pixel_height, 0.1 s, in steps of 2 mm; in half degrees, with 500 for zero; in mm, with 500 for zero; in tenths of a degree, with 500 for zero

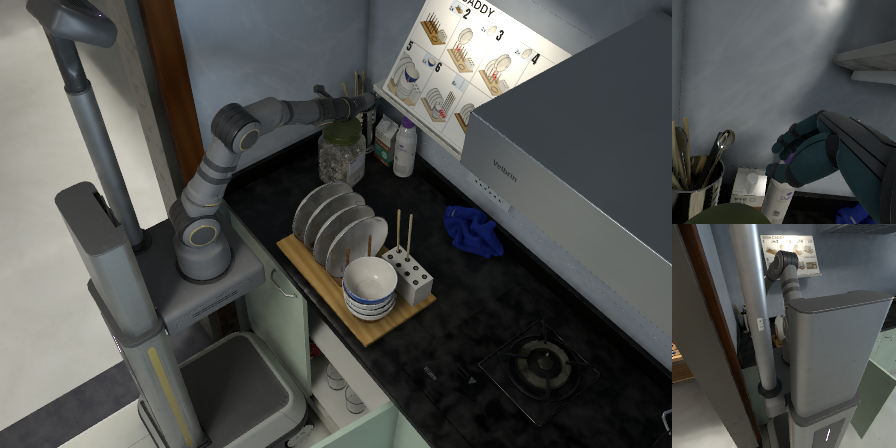R 89 1245 1462, 16 78 61, 92 -34 20, 13, tips 12 26 105, 20 52 106, 6 53 105. Base. Camera 2323, 0 77 64, 100 0 0

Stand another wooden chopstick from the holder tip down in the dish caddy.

R354089542521492508499t500500500i500500500m500500500 B500500500
